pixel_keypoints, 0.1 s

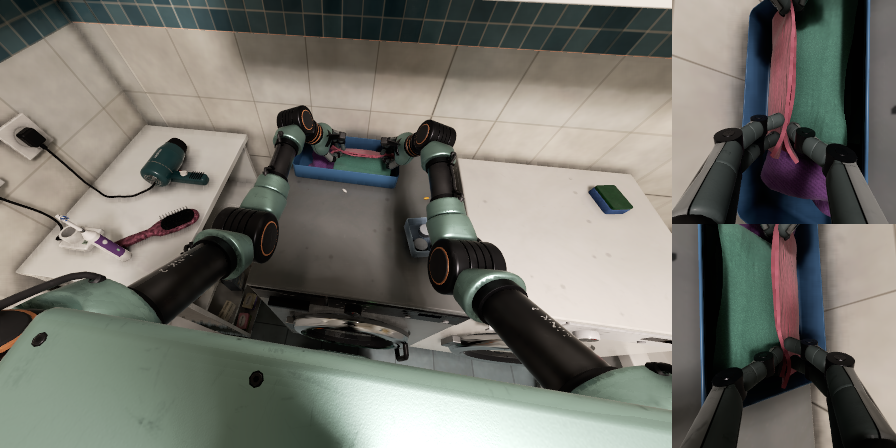R 164 -223 802, -29 -9 95, 14 -99 -5, 1, tips 0 -8 146, 12 8 147, -12 12 147. L 10 -246 816, 47 2 88, -14 99 5, 2, tips 0 10 147, 12 -8 147, -12 -11 146. Base. Head 9 57. Camera 1486, 0 -54 -84

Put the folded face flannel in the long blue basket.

R569392500548408500548402502t500515493i500488495m500490496 L483377500501399501501393502t500483492i500511496m500509496 B500500500 E499500
